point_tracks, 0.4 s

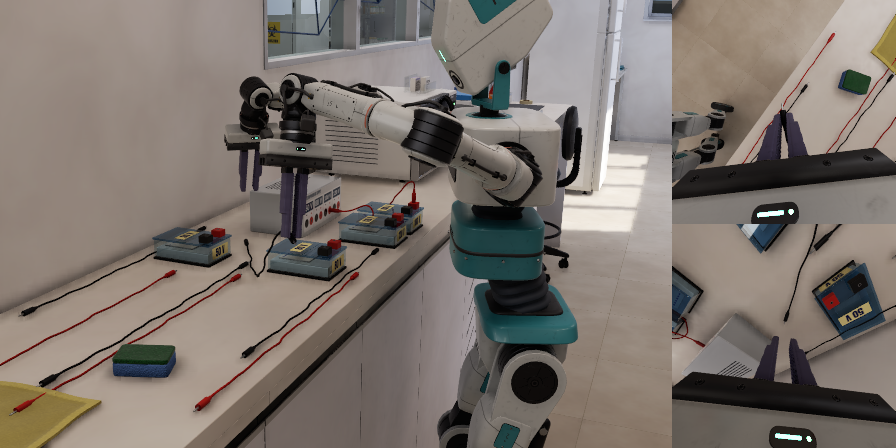R -217 -98 2034, -12 80 59, -95 7 -30, 20. L -83 14 1504, -6 100 2, -92 -5 -39, 10. Base. Camera 1538, 1 -96 -27
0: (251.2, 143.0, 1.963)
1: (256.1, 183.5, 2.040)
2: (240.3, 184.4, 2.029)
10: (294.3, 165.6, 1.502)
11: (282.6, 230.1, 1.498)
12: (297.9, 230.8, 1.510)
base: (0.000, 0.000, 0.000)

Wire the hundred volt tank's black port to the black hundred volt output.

0: (250.8, 149.0, 1.968)
1: (255.8, 188.7, 2.047)
2: (240.0, 189.6, 2.035)
10: (294.4, 165.7, 1.501)
11: (285.2, 230.2, 1.500)
12: (295.4, 230.7, 1.508)
